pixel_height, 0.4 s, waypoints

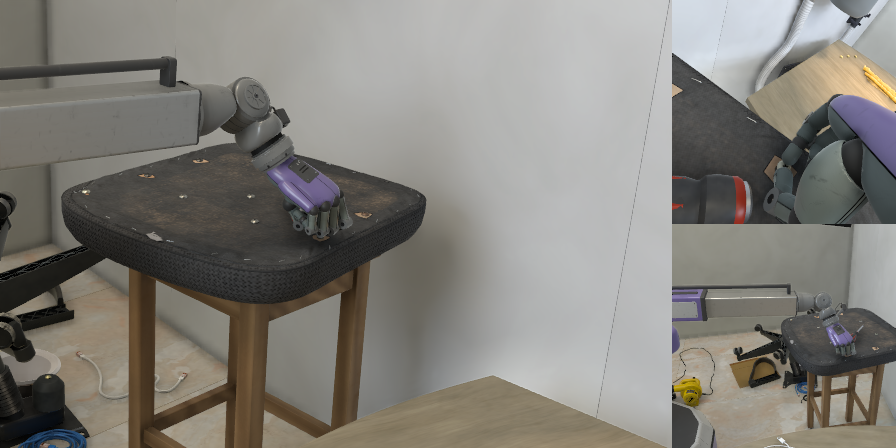R 15 584 1499, 9 98 17, 90 -1 -44, 0, tips 18 38 103, 19 58 103, 6 33 79, -8 30 72, -17 31 63. Camera 783, 2 35 94, 100 -7 0

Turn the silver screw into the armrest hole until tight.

R318236201493462502501t500497500i500502500m500499500r500500500l500500500
